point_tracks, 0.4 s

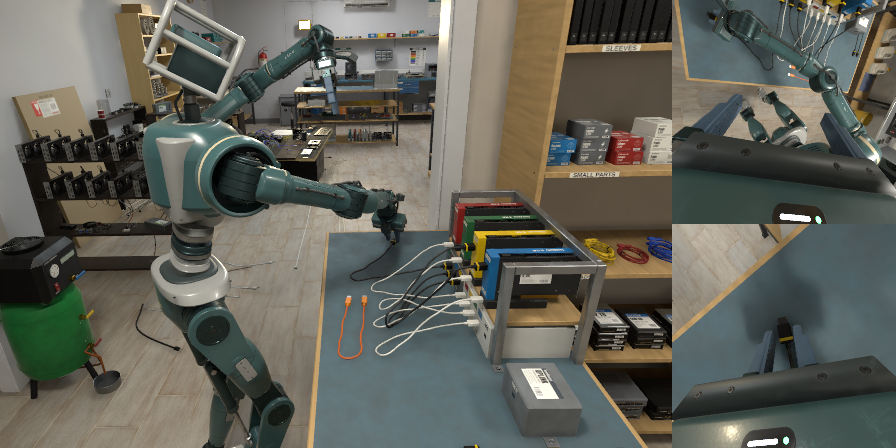R 206 49 1580, 24 62 74, 89 15 -42, 26. L -6 -355 1308, 18 98 -3, -10 -1 -99, 110. Base. Camera 1514, -3 -92 -39
0: (387.1, 215.5, 1.490)
1: (386.2, 235.5, 1.589)
2: (398.3, 237.7, 1.570)
10: (325.5, 65.1, 1.311)
11: (330.4, 97.9, 1.243)
12: (335.1, 110.0, 1.372)
base: (0.000, 0.000, 0.000)

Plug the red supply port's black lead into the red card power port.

0: (387.0, 217.7, 1.493)
1: (386.1, 237.6, 1.593)
2: (398.2, 239.7, 1.573)
10: (325.5, 65.1, 1.311)
11: (330.4, 97.8, 1.243)
12: (335.1, 109.9, 1.372)
